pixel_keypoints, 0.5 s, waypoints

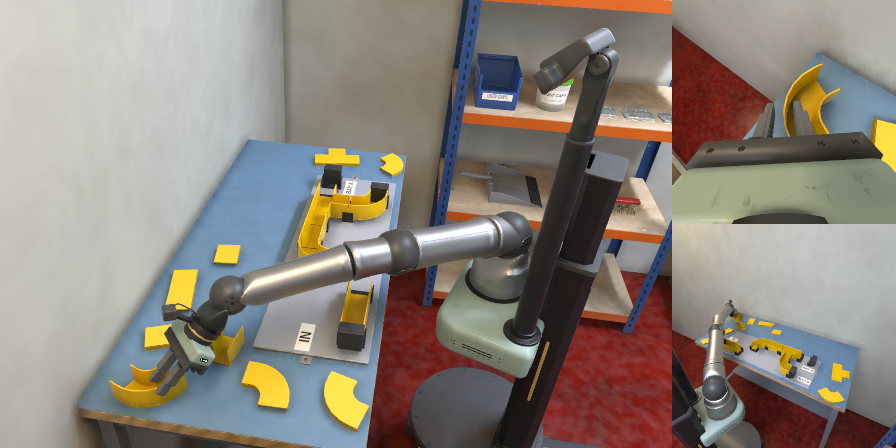R -345 311 1136, -63 78 7, -54 -50 68, 26. Base. Camera 980, 3 -82 -58

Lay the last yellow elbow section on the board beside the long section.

R362680513327754521324743506 B500500500
